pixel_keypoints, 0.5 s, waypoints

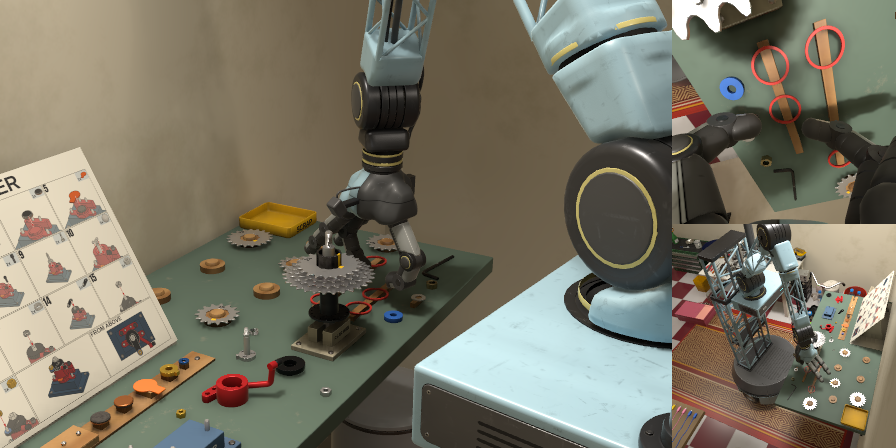R 63 80 1388, -2 92 39, -65 -31 70, 41, tips 0 -36 159, 30 124 157, 0 29 160, -30 123 158. Camera 618, 0 -93 -36

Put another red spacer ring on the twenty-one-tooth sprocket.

R542485506551601508528583504t500502498i500496503m500497499r500498501
